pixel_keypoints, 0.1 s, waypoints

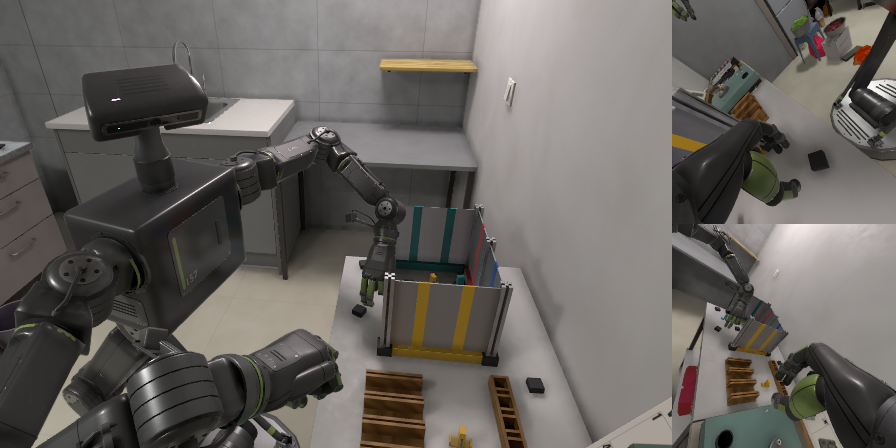R -35 209 548, 23 69 69, 63 -64 43, 17, tips 15 31 124, 24 63 125, 6 63 125, -10 40 66, -21 40 59. L 94 183 1119, 1 87 49, 34 -47 82, 48, tips 15 -15 124, 23 -78 125, 6 -78 125, -10 -40 66, -21 -39 59. Base. Camera 793, 0 -87 -50

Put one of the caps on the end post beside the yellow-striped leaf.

R442675498461764497483724500t500499500i500501500m500500500r500500500l500500500 L525557520530603516518624521t500500500i500501500m500500500r500500500l500500500 B500500500
